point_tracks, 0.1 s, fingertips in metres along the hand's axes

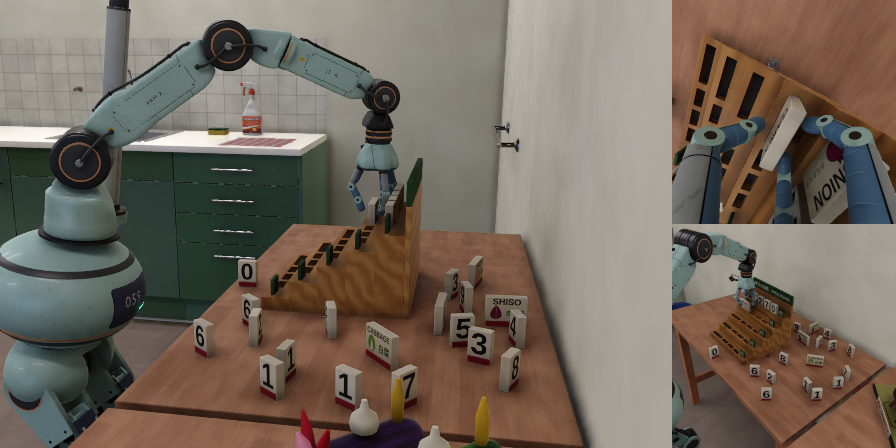R 91 -40 1617, -3 96 28, 97 9 -23, 48, tips 0 -32 147, 28 16 146, -28 16 147. Base. Camera 1333, 0 -97 -24
0: (376.9, 154.0, 1.583)
1: (360.2, 204.2, 1.625)
2: (389.4, 206.8, 1.609)
3 thumb: (0.000, -0.032, 0.147)
4 index: (0.028, 0.016, 0.146)
5 middle: (-0.028, 0.016, 0.147)
base: (0.000, 0.000, 0.000)

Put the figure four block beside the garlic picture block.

0: (376.5, 153.1, 1.583)
1: (359.7, 203.4, 1.624)
2: (389.1, 205.9, 1.609)
5 middle: (-0.028, 0.016, 0.146)
